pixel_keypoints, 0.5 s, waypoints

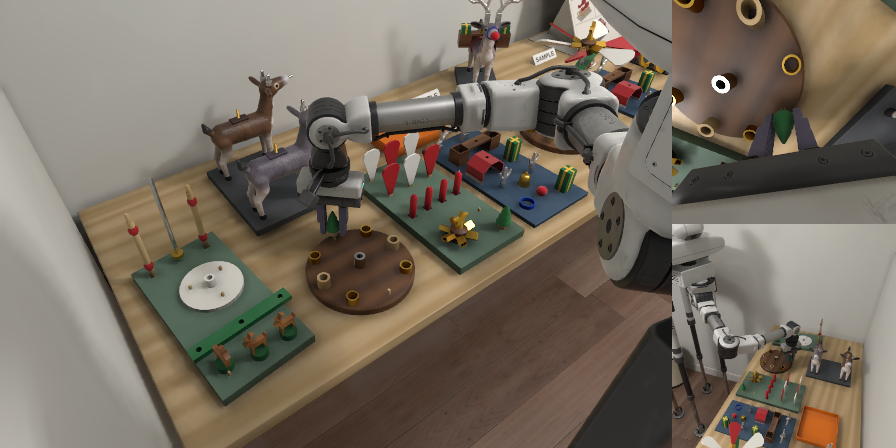R -5 6 927, 4 74 68, -98 -10 17, 26. Base. Camera 679, -4 -74 -67

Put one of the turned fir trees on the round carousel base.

R493438513502513514492511509 B500500500
